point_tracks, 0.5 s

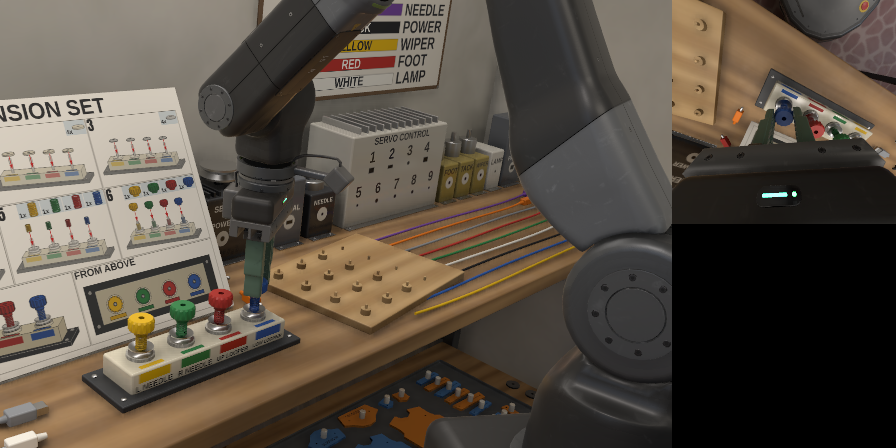R -94 68 974, -11 93 34, -18 32 -93, 26. Base. Camera 492, 11 -93 -34
0: (264.3, 184.6, 0.932)
1: (261.2, 272.3, 0.995)
2: (251.0, 287.1, 0.952)
base: (0.000, 0.000, 0.000)

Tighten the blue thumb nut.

0: (263.5, 185.1, 0.932)
1: (266.2, 271.5, 1.001)
2: (244.3, 289.3, 0.946)
